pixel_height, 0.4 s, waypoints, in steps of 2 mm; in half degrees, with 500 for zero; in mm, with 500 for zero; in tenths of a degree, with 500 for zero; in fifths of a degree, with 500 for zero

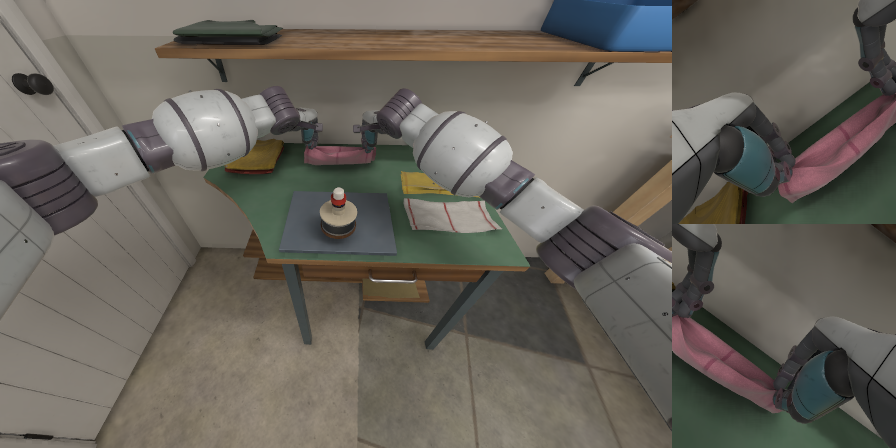R 109 406 757, -3 95 31, -11 -31 95, 0, tips 23 50 152, 30 69 154, 6 72 153. L -85 405 771, 5 95 31, -19 31 -93, 0, tips 21 -55 151, 30 -66 154, 6 -68 153. Base. Head 2 46. Camera 1240, 0 72 70, 100 0 0

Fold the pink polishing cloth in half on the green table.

R367151412495500500499t501519492i499487495m500495498 L310148412495500501500t503486494i499512495m500505498 B500500500
